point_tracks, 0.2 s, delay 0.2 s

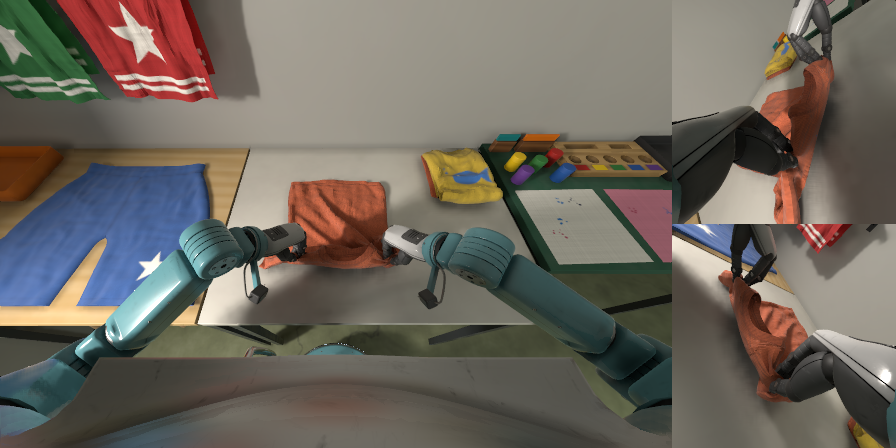R 129 77 533, -4 49 87, -59 -72 38, 0, tips 16 36 125, 21 50 126, 8 51 126. L -94 72 535, 5 50 87, -67 66 -34, 0, tips 16 -38 125, 22 -51 125, 4 -47 125. Base. Head 0 57. Camera 1345, 0 -54 -84
0: (405.6, 232.5, 0.428)
1: (392.5, 258.7, 0.529)
2: (386.7, 252.2, 0.537)
3: (0.016, 0.036, 0.125)
4: (0.021, 0.050, 0.126)
5: (0.008, 0.051, 0.126)
10: (282.8, 229.8, 0.431)
11: (292.3, 256.5, 0.532)
12: (298.4, 250.5, 0.539)
13: (0.016, -0.038, 0.125)
14: (0.022, -0.051, 0.125)
15: (0.004, -0.047, 0.125)
base: (0.000, 0.000, 0.000)
head: (0.000, 1.000)

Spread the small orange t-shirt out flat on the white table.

0: (407.3, 246.5, 0.425)
1: (390.8, 266.9, 0.530)
2: (385.1, 260.2, 0.536)
3: (0.019, 0.072, 0.107)
4: (0.018, 0.026, 0.113)
5: (0.005, 0.038, 0.119)
10: (275.9, 242.7, 0.429)
11: (289.8, 263.9, 0.534)
12: (295.8, 257.7, 0.539)
13: (0.020, -0.075, 0.107)
14: (0.019, -0.029, 0.114)
15: (0.005, -0.036, 0.118)
head: (-0.003, 1.000)
